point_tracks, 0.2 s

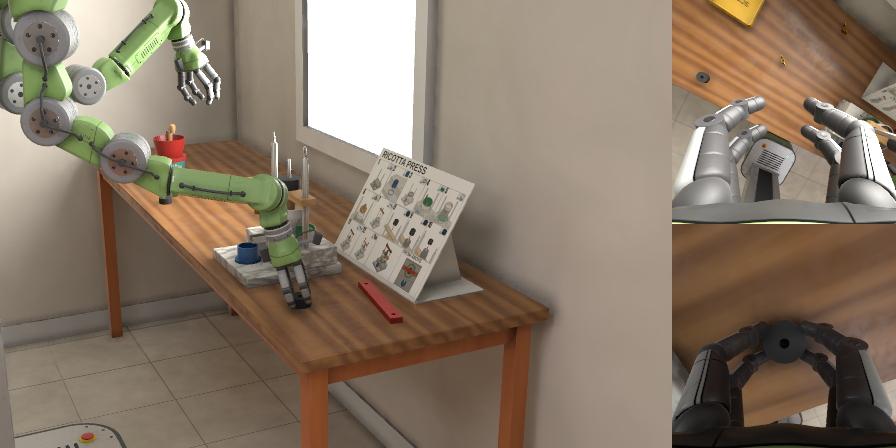R -82 164 2025, 27 91 31, 7 30 -95, 31, tips 19 -23 146, 18 24 147, -18 24 146, -18 -23 146. L -366 -351 2495, 28 83 47, 81 6 -58, 42, tips 18 29 147, 18 -29 147, -18 -29 146, -18 29 146. Base. Camera 1540, 0 -95 -30
0: (283.1, 247.7, 1.988)
1: (298.1, 291.5, 2.050)
2: (298.9, 300.1, 2.001)
3: (0.019, -0.023, 0.146)
4: (0.018, 0.024, 0.147)
5: (-0.018, 0.024, 0.146)
6: (-0.018, -0.023, 0.146)
10: (187.8, 56.9, 2.438)
11: (211.4, 96.5, 2.477)
12: (195.3, 96.9, 2.513)
13: (0.018, 0.029, 0.147)
14: (0.018, -0.029, 0.147)
15: (-0.018, -0.029, 0.146)
16: (-0.018, 0.029, 0.146)
base: (0.000, 0.000, 0.000)

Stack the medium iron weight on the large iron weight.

0: (283.0, 247.8, 1.988)
1: (298.3, 293.0, 2.042)
2: (298.8, 298.9, 2.008)
3: (0.019, -0.005, 0.139)
4: (0.018, -0.003, 0.136)
5: (-0.018, -0.001, 0.136)
6: (-0.018, 0.002, 0.136)
10: (187.9, 56.8, 2.438)
11: (211.5, 96.4, 2.477)
12: (195.3, 96.9, 2.514)
15: (-0.018, -0.029, 0.147)
16: (-0.018, 0.030, 0.146)
